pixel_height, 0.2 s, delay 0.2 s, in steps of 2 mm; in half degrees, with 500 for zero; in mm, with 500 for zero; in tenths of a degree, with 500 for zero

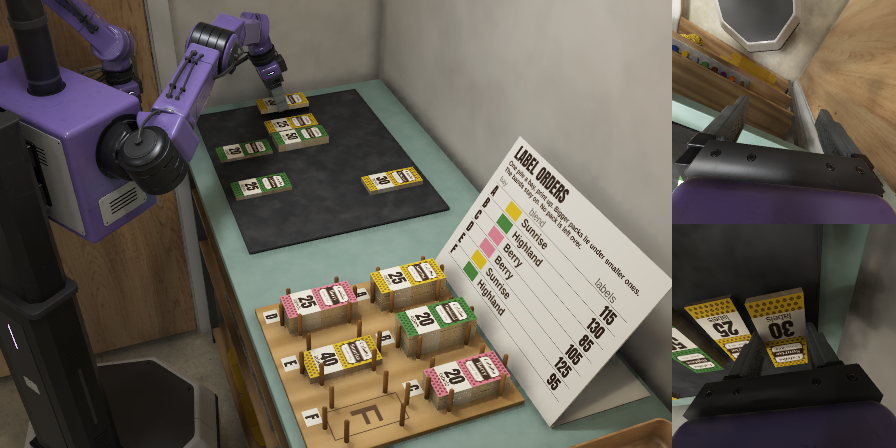R -149 929 1712, 25 96 9, -33 -1 94, 57. L -492 897 1524, 0 100 0, -64 0 77, 94. Base. Camera 1831, 0 62 79, 100 0 0

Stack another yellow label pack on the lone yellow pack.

R289090483499500500490 L128125467500500500500 B500500500
